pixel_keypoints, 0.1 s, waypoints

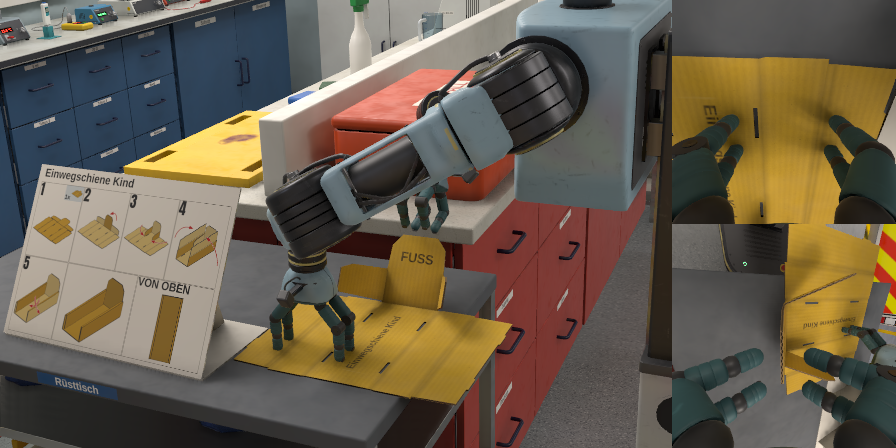R 146 18 1691, -15 99 -7, -41 -13 -90, 34, tips 19 -25 109, 19 25 109, -19 25 110, -19 -25 109. L -36 190 1539, 5 94 35, -90 -11 42, 93, tips 19 54 131, 19 -55 131, -19 -55 131, -19 54 131. Base. Camera 723, -5 -94 -34

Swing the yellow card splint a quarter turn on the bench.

R590421501584522498576519503t500505500i500495500m500496499r500505500 L472582501445675502510693500t501501500i500499500m500502501r500498501 B500500500
